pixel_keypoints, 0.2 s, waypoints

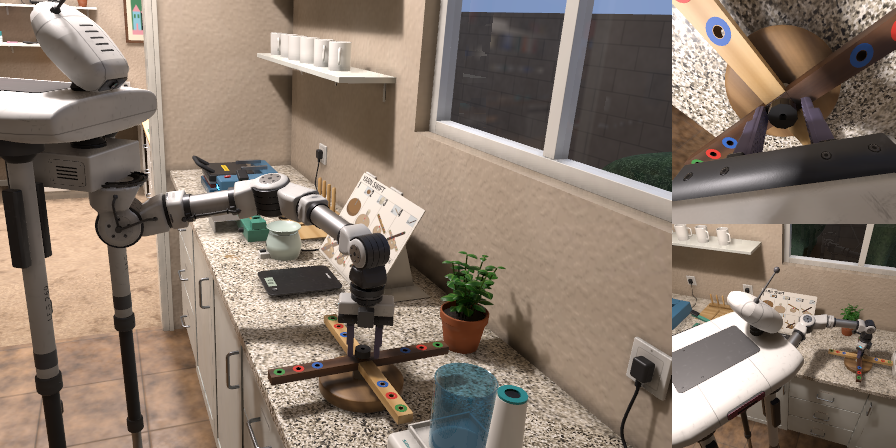R 57 264 1253, -4 94 33, 100 5 -4, 43. Base. Camera 1626, 4 -94 -33

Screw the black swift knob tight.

R529609499512689493541685505 B500500500
